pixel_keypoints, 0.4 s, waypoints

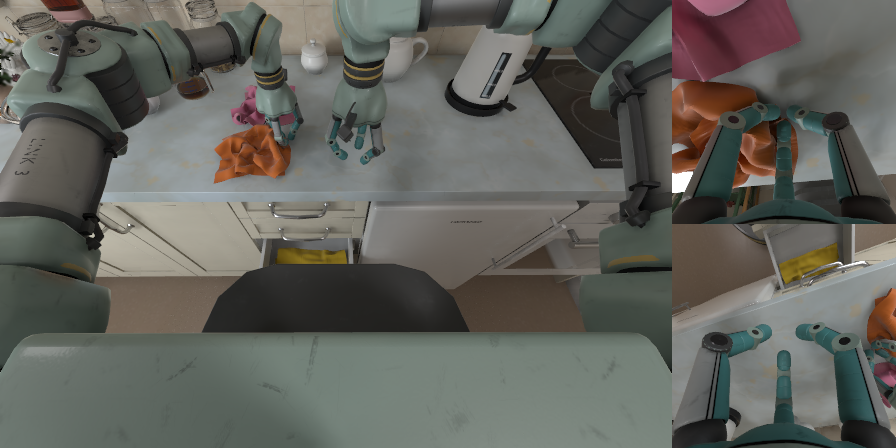R 40 -149 507, 0 50 87, -67 -64 37, 32, tips 0 -25 146, 21 12 147, -21 12 147. L -135 -234 666, 3 49 87, 91 -38 18, 11, tips 0 13 146, 12 -7 146, -12 -7 146. Base. Head 0 60. Camera 1386, 0 -50 -87

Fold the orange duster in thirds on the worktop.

R524308501529402498509379503t500500500i500500500m499501500 L438309505453368502446373505t500492500i494503500m505503500 B500500500
